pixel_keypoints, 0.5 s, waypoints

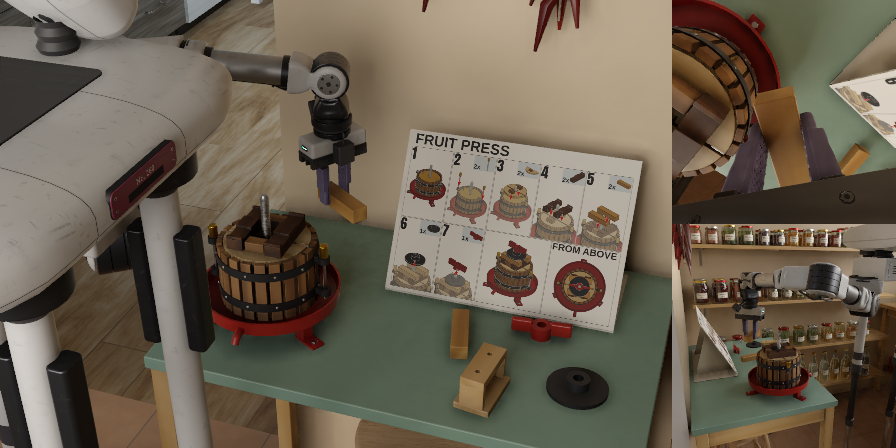R -3 -53 1844, 3 86 52, 83 -31 46, 29. Base. Camera 1113, -3 -86 -51

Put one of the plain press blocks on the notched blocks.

R431341495432438497437429493 B500500500
